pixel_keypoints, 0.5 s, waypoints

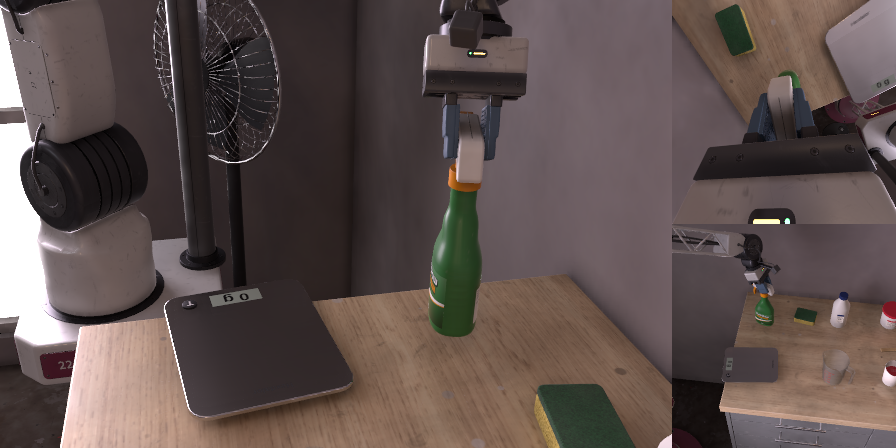R 131 -75 717, -5 100 6, -100 -5 7, 24. Camera 498, 1 -89 -46

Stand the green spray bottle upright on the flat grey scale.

R520172456535365456495363456
